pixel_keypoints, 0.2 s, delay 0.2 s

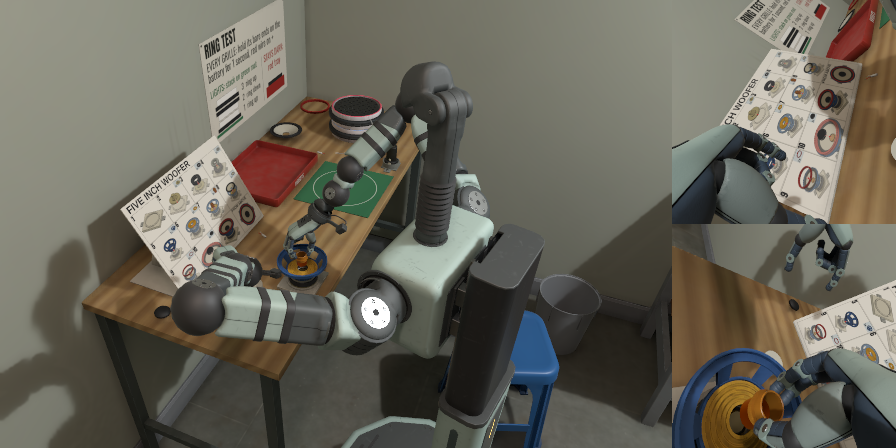R -94 80 1511, -1 80 60, -98 11 -17, 23, tips 13 21 104, 19 57 105, 5 57 106, -8 36 47. L -274 116 1391, -30 54 79, 40 82 -41, 45, tips 13 0 104, 13 -78 105, 5 -37 63, -8 -34 55. Base. Camera 1089, 1 -79 -61

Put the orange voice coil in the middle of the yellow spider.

R463489501469541500459543502t501509498i500495499m500494498r500500500 L397531500394582501386553499t500500501i500500500m500500500r500500500 B500500500
